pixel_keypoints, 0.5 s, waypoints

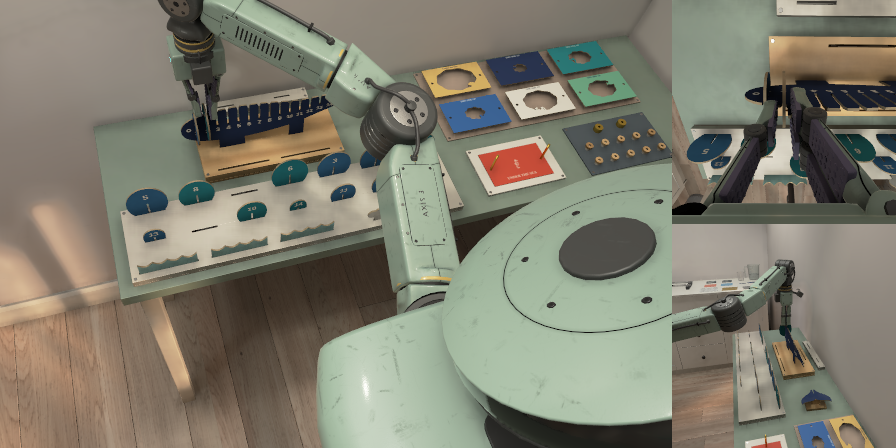R -236 -212 1097, -8 52 85, 95 -22 23, 12. Base. Camera 971, 9 -52 -85

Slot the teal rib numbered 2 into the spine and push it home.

R360230480359308485375310479 B500500500
